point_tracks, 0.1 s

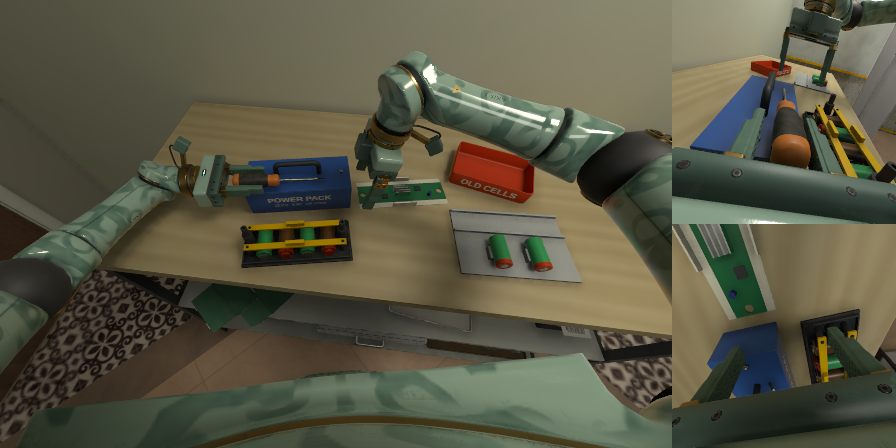R 61 -85 548, -21 53 82, 7 85 -53, 96. L -172 -97 574, 100 -2 9, 7 85 -53, 44. Base. Camera 521, 0 -54 -84
0: (385.1, 137.1, 0.449)
1: (360.7, 162.8, 0.579)
2: (368.0, 205.1, 0.517)
10: (200.6, 179.6, 0.563)
11: (256.0, 190.5, 0.557)
12: (258.5, 168.5, 0.591)
base: (0.000, 0.000, 0.000)

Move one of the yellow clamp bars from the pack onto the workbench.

0: (364.0, 144.7, 0.429)
1: (338.0, 169.4, 0.555)
2: (342.8, 214.1, 0.492)
10: (200.6, 179.6, 0.563)
11: (256.0, 190.4, 0.557)
12: (258.5, 168.5, 0.591)
